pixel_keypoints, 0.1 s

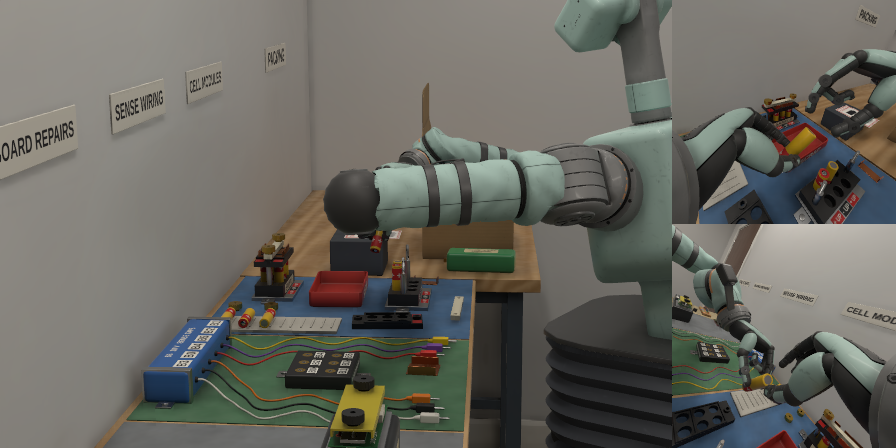R 90 -31 2042, -23 88 -41, -74 -43 -52, 19, tips 13 18 104, 13 61 105, 6 37 62. L 74 22 2010, 30 48 82, 93 6 -37, 6, tips 13 -26 104, 13 -52 105, 6 -38 52. Base. Camera 588, -2 -98 -21

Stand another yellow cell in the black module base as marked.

R561390500557482500540465499t500500500m500500500 L521467500546516501535515500t501489497i502511497m500500501 B500500500
